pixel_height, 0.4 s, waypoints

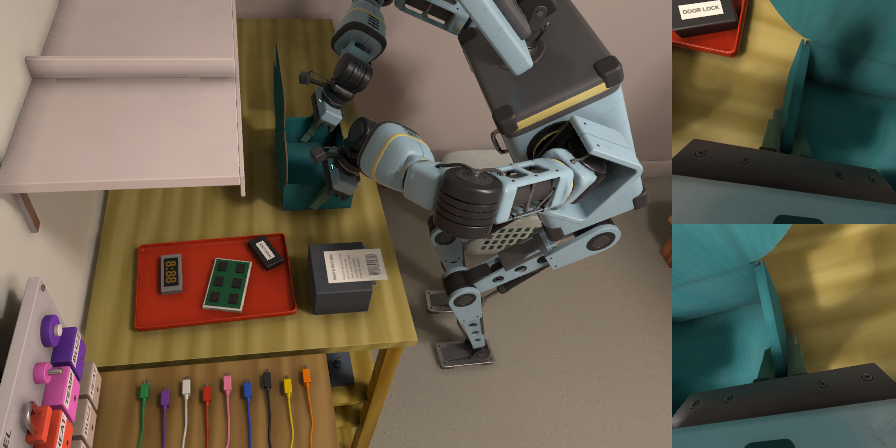R 2 912 1107, -49 87 -7, -14 0 99, 9. L 32 911 879, -49 87 -7, -14 0 99, 9. Base. Camera 936, 7 74 66, 100 -9 0

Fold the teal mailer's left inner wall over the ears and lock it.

R303136021500503502495 L311204020500503502498 B500500500
